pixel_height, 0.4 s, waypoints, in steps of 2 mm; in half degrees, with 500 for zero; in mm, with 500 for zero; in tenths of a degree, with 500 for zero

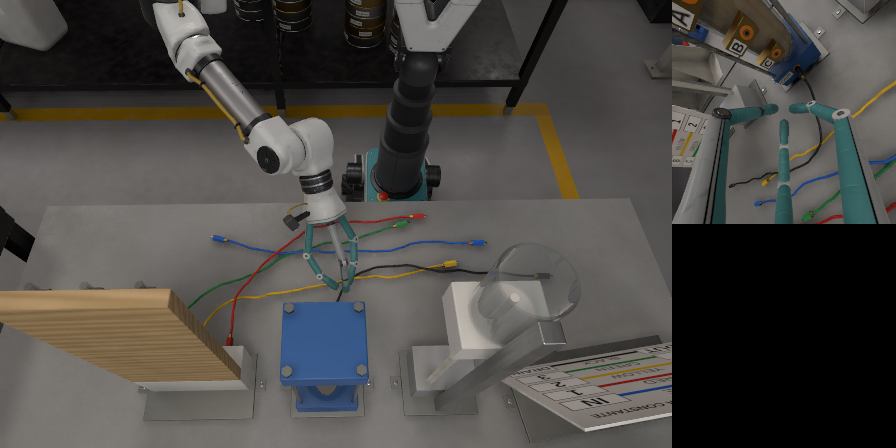R 18 818 331, 23 75 -62, -27 66 70, 20, tips 0 -17 200, 14 8 199, -14 8 200. Base. Camera 1738, 0 87 50, 100 0 0

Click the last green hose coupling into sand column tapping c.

R361257448500443499499t500500500i500500500m500500500 B500500500
